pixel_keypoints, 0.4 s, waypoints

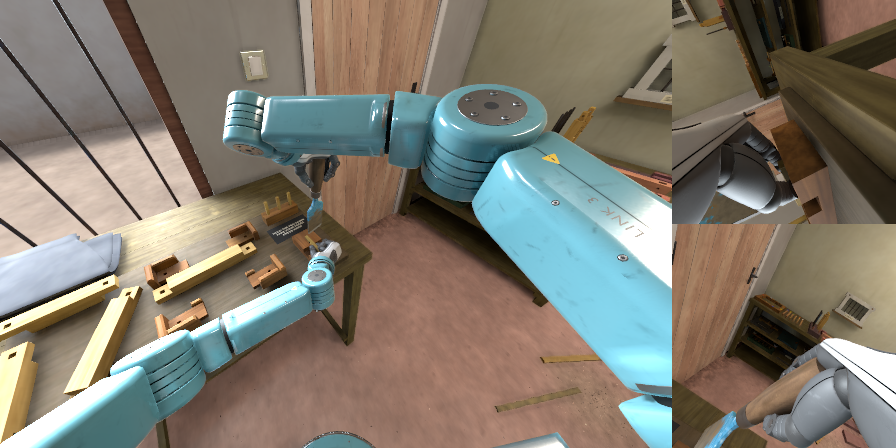R -45 -107 520, 1 50 87, 78 -54 30, 25, tips 13 27 124, 21 69 125, 4 65 124. L -63 70 696, -57 -19 80, -78 43 -45, 0, tips 15 -37 124, 17 -56 125, 7 -45 62. Base. Head -9 43. Camera 576, 0 -73 -68

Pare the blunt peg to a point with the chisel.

R476377507475444511486434502t504520494i499485496m501496499 L501553507476537506482533506t502488496i502513495m500500500
